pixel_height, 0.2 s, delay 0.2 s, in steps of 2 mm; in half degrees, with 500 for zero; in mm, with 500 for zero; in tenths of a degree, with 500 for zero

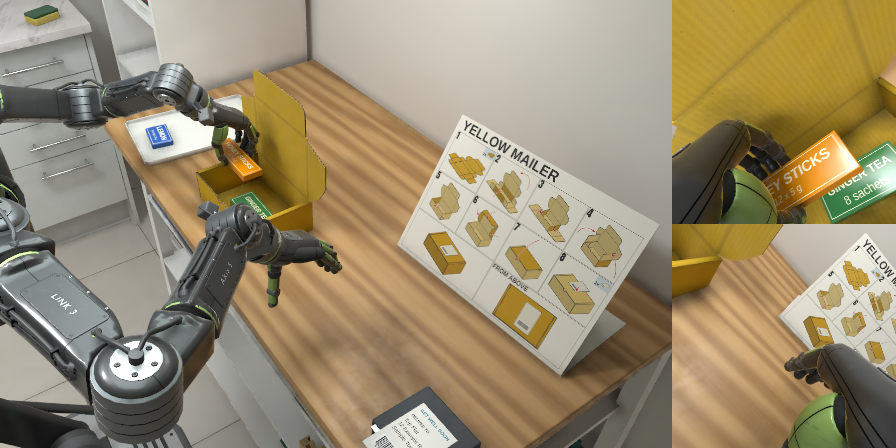R -67 779 770, 10 100 0, 70 -6 71, 96, tips 15 -13 123, 21 106 124, 4 106 126, -13 107 122, -28 103 103. L -218 769 1135, 0 100 0, -83 0 -55, 40, tips 15 -21 124, 21 -75 125, 4 -78 124, -13 -76 121, -27 -74 109. Base. Camera 1761, 0 65 76, 100 0 0

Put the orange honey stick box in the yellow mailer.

R298280491500500500500t500499500i500500500m500500500r500500500l500501500 L249168495500500500485t501479495i500517496m500501500r500504499l500500500
